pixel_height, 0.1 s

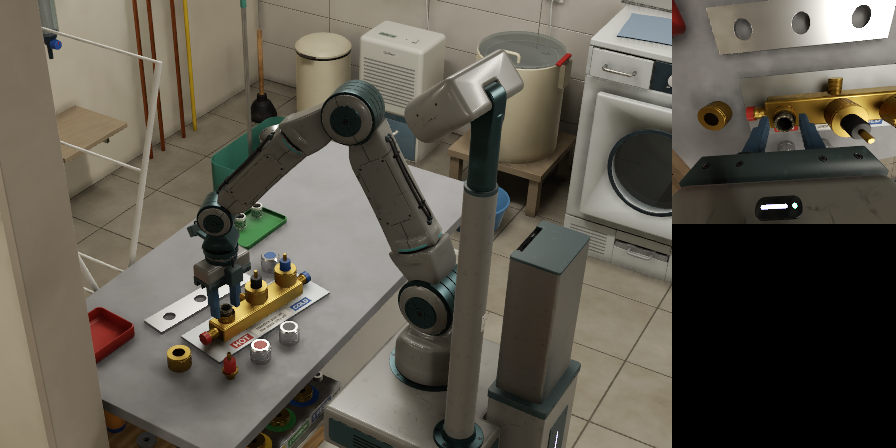R -222 1312 1691, 1 100 0, 69 0 73, 42. Base. Camera 1387, 0 55 84, 100 0 0

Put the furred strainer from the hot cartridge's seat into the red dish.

R224305075 B500500500
